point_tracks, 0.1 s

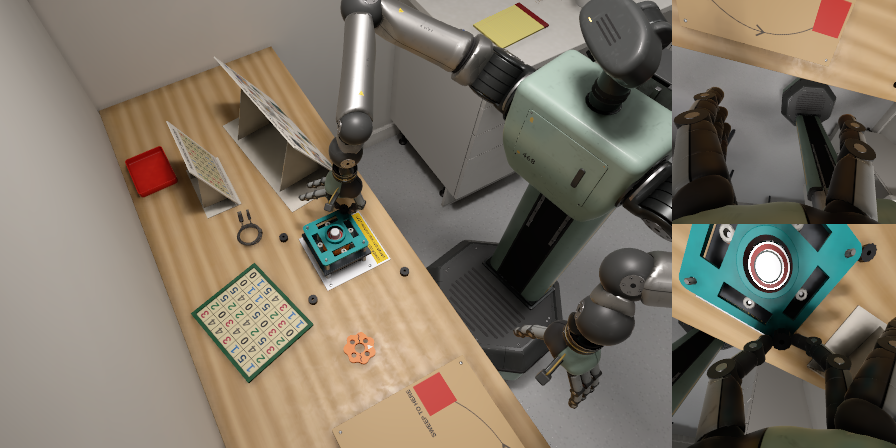R 18 -46 1308, -2 50 87, -93 -32 17, 20, tips 0 -22 146, 23 106 126, 0 15 147, -23 103 128. L 402 259 930, 4 51 86, -60 -67 43, 126, tips 0 76 145, 23 -74 147, 0 -74 147, -23 -74 147. Base. Camera 1222, -4 -51 -86
0: (343.3, 179.2, 1.204)
1: (349.0, 207.8, 1.305)
2: (334.8, 203.0, 1.311)
3: (0.000, -0.022, 0.146)
4: (0.023, 0.106, 0.126)
5: (0.000, 0.015, 0.147)
6: (-0.023, 0.103, 0.128)
10: (573.9, 341.5, 0.827)
11: (520.0, 331.3, 0.961)
12: (581.5, 393.1, 0.899)
13: (0.000, 0.076, 0.145)
14: (0.023, -0.074, 0.147)
15: (0.000, -0.074, 0.147)
16: (-0.023, -0.074, 0.147)
base: (0.000, 0.000, 0.000)

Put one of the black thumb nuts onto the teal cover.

0: (343.0, 180.0, 1.205)
1: (346.0, 207.9, 1.307)
2: (337.9, 203.4, 1.313)
3: (0.000, -0.017, 0.145)
5: (0.000, 0.008, 0.144)
6: (-0.023, 0.106, 0.126)
10: (573.9, 341.6, 0.827)
11: (519.9, 331.3, 0.961)
12: (581.4, 393.1, 0.899)
